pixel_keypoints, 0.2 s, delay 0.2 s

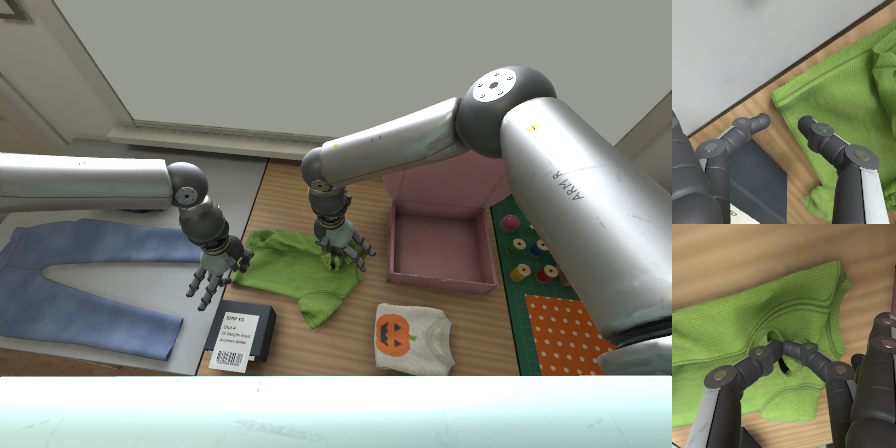R 2 72 789, 8 56 83, 94 24 -25, 0, tips 0 -8 143, 23 88 141, 0 4 144, -23 77 145. L -249 123 747, -3 55 83, 71 -57 40, 26, tips 0 23 145, 23 -103 129, 0 -21 147, -23 -101 131. Base. Head 0 57. Camera 748, 0 -54 -84

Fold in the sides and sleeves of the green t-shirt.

R497504491498541492504546488t500510496i500501500m500487494r500500500 L385538500405565498391581502t500500500i500500500m500500500r500498498 B500500500
